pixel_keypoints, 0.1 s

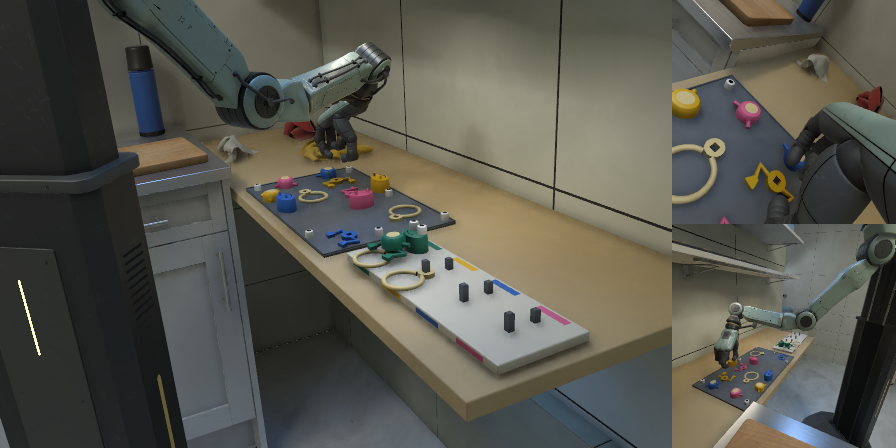R 6 -149 1573, 9 94 34, -61 -22 76, 24, tips 22 26 129, 23 86 130, 8 53 89, -13 48 80. Base. Camera 493, -8 -93 -36

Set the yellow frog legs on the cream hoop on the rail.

R496338516506412517494408515t500500500m500500500r500500500 B500500500
